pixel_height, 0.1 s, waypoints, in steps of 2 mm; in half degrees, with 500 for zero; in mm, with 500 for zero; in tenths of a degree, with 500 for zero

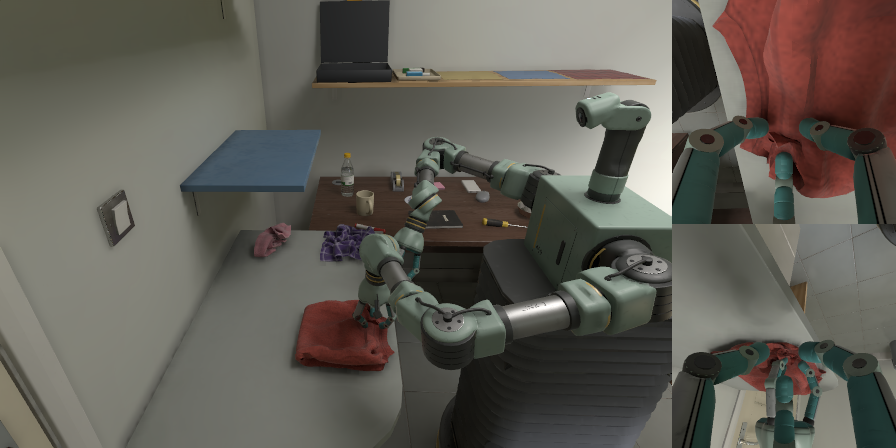R 159 682 918, -38 83 -41, 56 -15 -82, 33, tips 0 -24 147, 21 12 147, -21 13 147. L 90 733 796, -2 100 8, -89 2 -45, 34, tips 0 25 147, 22 -13 147, -22 -12 147. Base. Camera 1543, -1 48 88, 100 2 0

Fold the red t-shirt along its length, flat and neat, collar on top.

R393276431501500499501t500501500i500500500m500500500 L373320404501500500499t500500500i500500500m500499500 B500500500
